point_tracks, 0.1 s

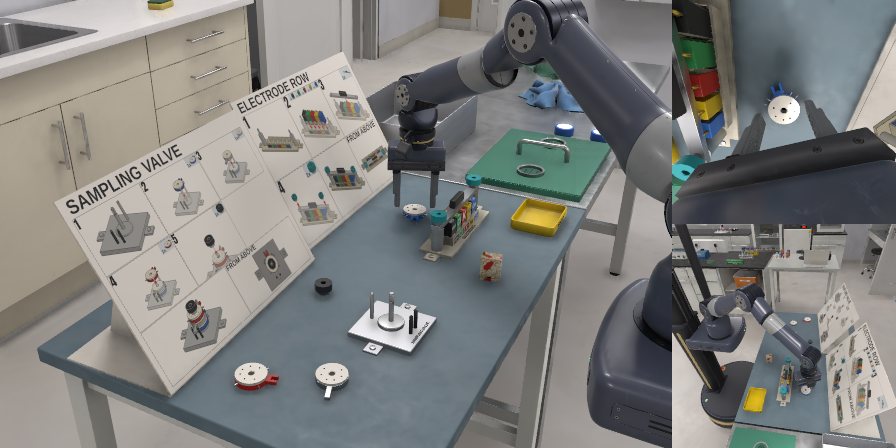R 159 -48 1472, 2 90 45, -99 -3 10, 59. Base. Camera 666, -2 -89 -46
0: (415.9, 143.0, 1.419)
1: (433.9, 199.9, 1.469)
2: (394.2, 198.8, 1.476)
base: (0.000, 0.000, 0.000)

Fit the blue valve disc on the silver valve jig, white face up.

0: (415.5, 149.3, 1.425)
1: (433.4, 205.8, 1.474)
2: (393.9, 204.7, 1.482)
